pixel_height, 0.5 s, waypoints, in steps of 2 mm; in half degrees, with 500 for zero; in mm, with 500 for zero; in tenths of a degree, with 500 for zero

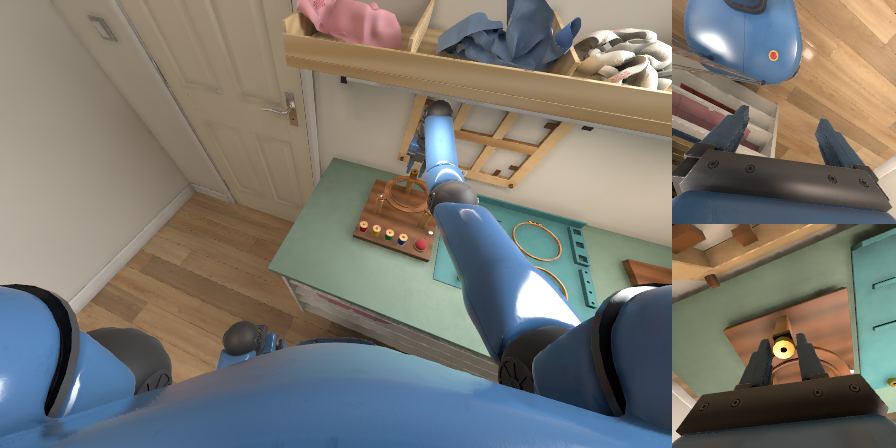R 298 598 629, 0 100 0, 86 0 -51, 35. L -212 789 60, 0 100 0, -100 0 0, 94. Base. Camera 1560, 0 84 55, 100 0 0

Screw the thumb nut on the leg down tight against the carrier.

R414170481500594500482 L266346386 B500500500
